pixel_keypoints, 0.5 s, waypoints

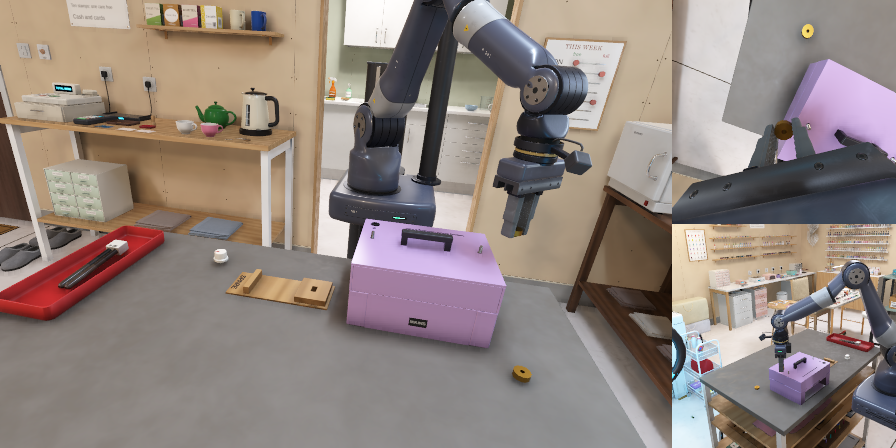R 308 7 649, -6 92 39, -87 14 -47, 24. Base. Camera 1290, 6 -92 -39

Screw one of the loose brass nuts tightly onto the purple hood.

R686383493664481505672494482 B500500500
